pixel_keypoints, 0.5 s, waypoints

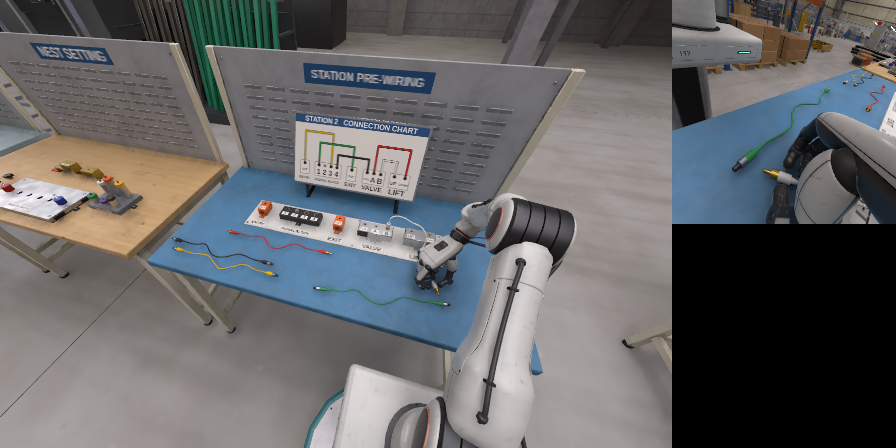R 353 231 860, 6 90 44, -98 12 -13, 14, tips 24 42 155, 25 92 156, 9 62 105, -14 57 94, -30 55 84. Base. Camera 780, 0 -69 -72

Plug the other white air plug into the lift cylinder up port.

R600553500599592499592595501t500505500i500491500m500500500r500500500l500500500 B500500500
